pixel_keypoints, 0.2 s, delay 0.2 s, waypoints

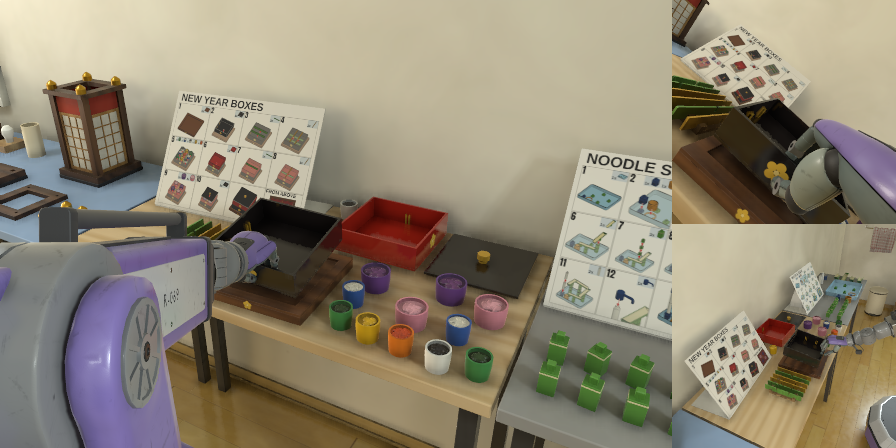R -151 88 1032, 12 59 80, 27 -79 54, 3, tips 15 38 121, 20 60 122, 4 53 122, -12 54 119, -28 55 107. Base. Camera 619, 0 -89 -45

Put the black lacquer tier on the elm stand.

R399514499415577501418565498t501519491i500493498m500496498r500500500l500499500 B500500500
